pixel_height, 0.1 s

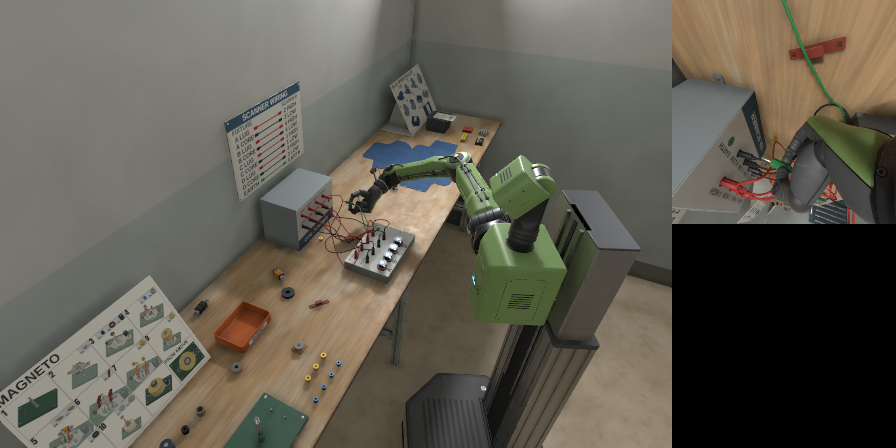R 37 945 1363, -81 -22 -54, -12 97 -22, 0, tips 19 35 106, 19 55 108, 7 45 62, -10 44 56. Base. Camera 1059, -1 61 79, 100 1 0

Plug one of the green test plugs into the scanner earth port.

R345205106515500492499t501517490i504484488m500500500r500500500 B500500500
